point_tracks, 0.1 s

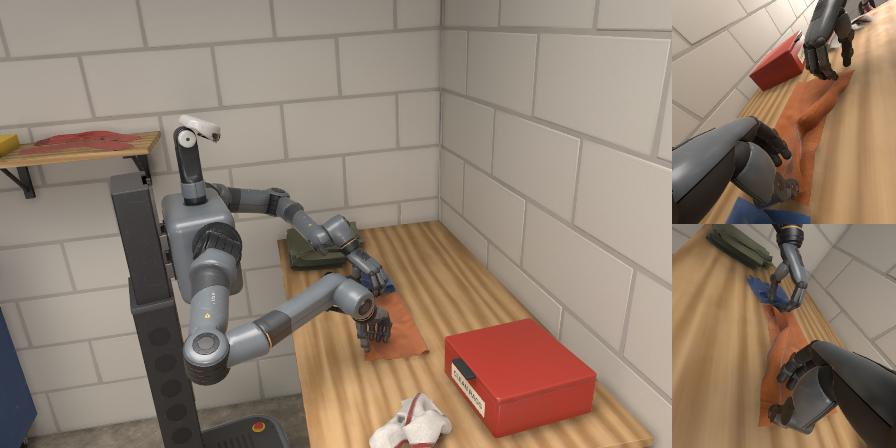R 92 311 1383, 8 92 39, 46 -38 80, 31, tips 17 23 124, 26 70 124, 6 71 124, -15 70 121. L 99 212 1608, 11 94 33, -80 -11 59, 28, tips 17 -25 123, 26 -69 124, 6 -69 125, -15 -70 121. Base. Camera 844, -6 -93 -37
0: (367.2, 301.6, 1.336)
1: (365.7, 345.9, 1.363)
2: (373.5, 335.1, 1.404)
3: (0.017, 0.023, 0.124)
4: (0.026, 0.070, 0.124)
5: (0.006, 0.071, 0.124)
6: (-0.015, 0.070, 0.121)
10: (363.4, 256.2, 1.568)
11: (360.6, 290.4, 1.622)
12: (373.6, 293.4, 1.594)
13: (0.017, -0.025, 0.123)
14: (0.026, -0.069, 0.124)
15: (0.006, -0.069, 0.125)
16: (-0.015, -0.070, 0.121)
base: (0.000, 0.000, 0.000)

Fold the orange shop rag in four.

0: (366.9, 304.3, 1.338)
1: (365.4, 348.5, 1.365)
2: (373.3, 337.6, 1.406)
3: (0.017, 0.023, 0.123)
5: (0.006, 0.070, 0.124)
10: (363.3, 258.6, 1.571)
11: (360.4, 292.7, 1.625)
12: (373.5, 295.7, 1.597)
14: (0.025, -0.070, 0.124)
15: (0.006, -0.070, 0.125)
16: (-0.015, -0.069, 0.121)
